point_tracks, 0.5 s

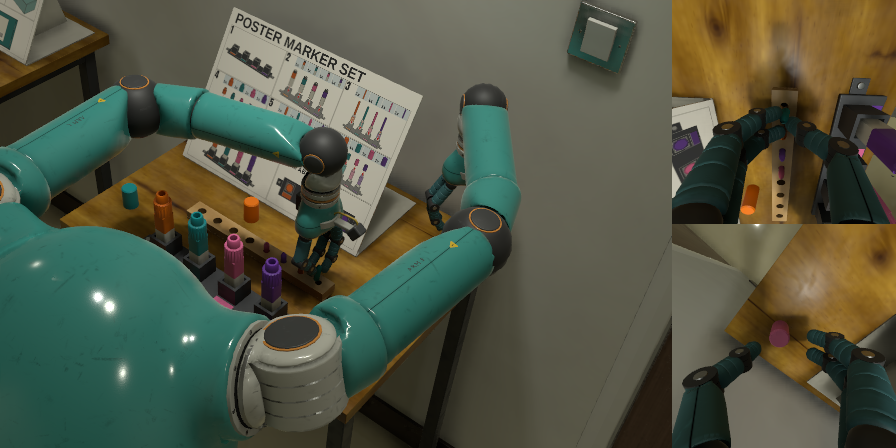R 212 -11 1511, -7 73 68, -99 4 -15, 50, tips 0 -34 145, 12 33 146, -12 33 147. L -33 66 1427, -6 73 68, -62 50 -60, 1, tips 0 10 145, 12 -10 148, -12 -5 146. Base. Camera 1069, 7 -73 -67
0: (469.8, 162.9, 1.429)
1: (477.1, 216.0, 1.516)
2: (437.9, 217.5, 1.506)
3: (0.000, -0.034, 0.145)
4: (0.012, 0.033, 0.146)
5: (-0.012, 0.033, 0.147)
10: (318.2, 209.1, 1.345)
11: (310.6, 266.9, 1.420)
12: (318.6, 260.2, 1.433)
13: (0.000, 0.010, 0.145)
14: (0.012, -0.010, 0.148)
15: (-0.012, -0.005, 0.146)
base: (0.000, 0.000, 0.000)

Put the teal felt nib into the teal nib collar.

0: (469.7, 162.8, 1.429)
1: (477.0, 215.9, 1.516)
2: (437.9, 217.4, 1.505)
10: (266.0, 158.8, 1.292)
11: (263.0, 221.3, 1.369)
12: (271.4, 214.7, 1.380)
13: (0.000, 0.006, 0.144)
14: (0.012, -0.003, 0.145)
15: (-0.012, -0.006, 0.145)
